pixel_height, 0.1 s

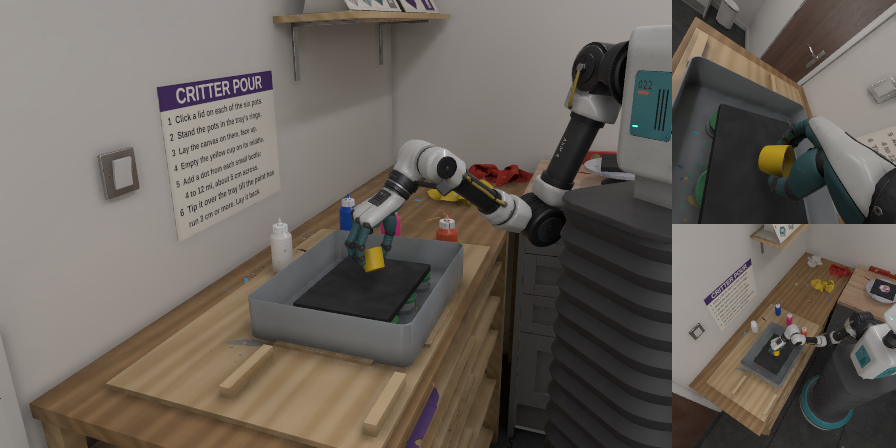R 51 434 1090, -15 99 7, -82 -9 -56, 40, tips 16 18 124, 24 73 125, 6 72 125, -10 43 56, -22 42 50. Base. Camera 568, -1 32 95, 100 4 0

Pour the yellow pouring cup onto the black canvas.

R369255133495500498485t501509498i499496499m500496499r500499500l501500501 B500500500
